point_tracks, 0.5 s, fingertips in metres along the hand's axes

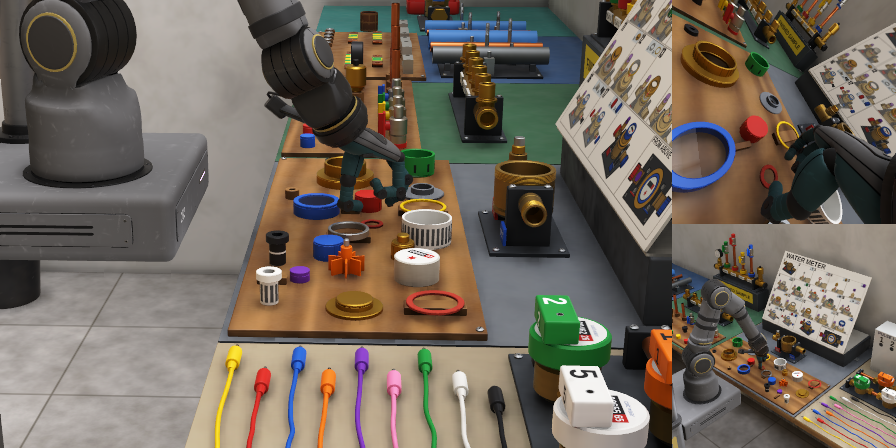R 46 -16 1330, 0 95 32, 88 -15 45, 19, tips 13 17 90, 14 61 91, 5 37 63. Base. Camera 1264, 0 -95 -32
0: (374.8, 110.8, 1.291)
1: (359.0, 212.2, 1.321)
2: (387.6, 207.4, 1.339)
3 thumb: (0.013, 0.017, 0.090)
4 index: (0.014, 0.061, 0.091)
5 middle: (0.005, 0.037, 0.063)
base: (0.000, 0.000, 0.000)

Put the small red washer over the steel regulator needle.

0: (374.5, 127.6, 1.297)
1: (359.7, 227.8, 1.328)
2: (386.3, 223.1, 1.345)
3 thumb: (0.014, 0.020, 0.090)
4 index: (0.014, 0.059, 0.091)
5 middle: (0.005, 0.036, 0.062)
